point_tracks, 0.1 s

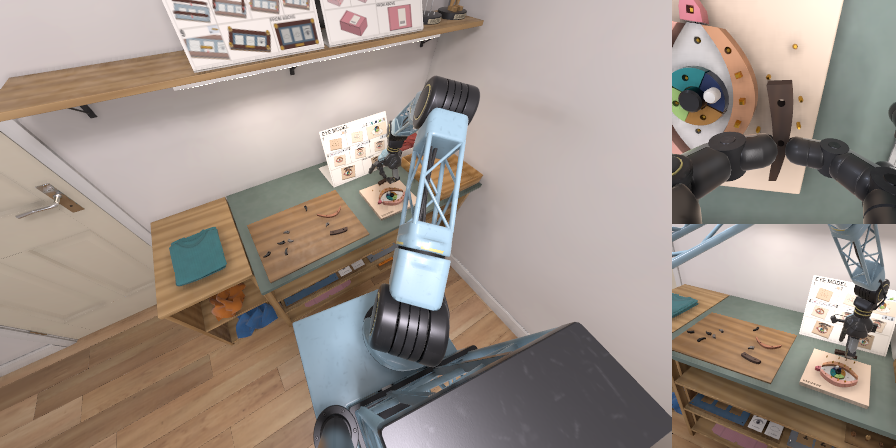R 268 -243 1203, -1 60 80, -54 -68 50, 6, tips 0 -18 158, 30 95 176, 0 11 161, -30 95 176. Camera 904, 0 -59 -81
0: (389.4, 159.2, 1.107)
1: (386.5, 179.1, 1.197)
2: (383.4, 176.4, 1.209)
3: (0.000, -0.018, 0.158)
4: (0.030, 0.095, 0.176)
5: (0.000, 0.011, 0.161)
6: (-0.030, 0.095, 0.176)

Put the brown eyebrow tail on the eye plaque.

0: (393.3, 157.1, 1.126)
1: (389.5, 176.4, 1.218)
2: (387.7, 174.1, 1.229)
3: (0.000, -0.009, 0.154)
5: (0.000, -0.002, 0.153)
